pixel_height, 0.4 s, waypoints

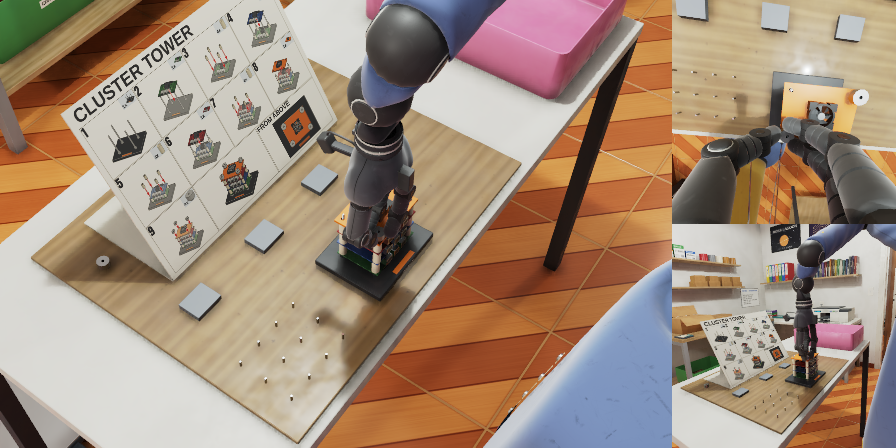R 55 954 749, 2 100 3, 55 -3 84, 4, tips 0 -15 177, 15 7 177, -15 16 179. Camera 1088, 0 78 62, 100 0 0

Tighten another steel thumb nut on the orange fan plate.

R374228134500538499496t500507497i500495498m500490496
